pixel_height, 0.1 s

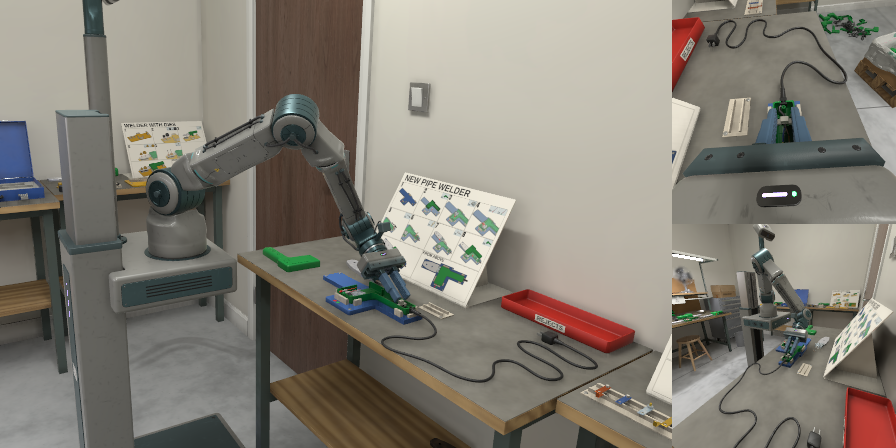R 174 524 1290, 46 57 -68, -82 -1 -57, 20. Base. Camera 575, 1 26 96, 100 -4 0

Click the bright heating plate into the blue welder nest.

R399291057 B500500500
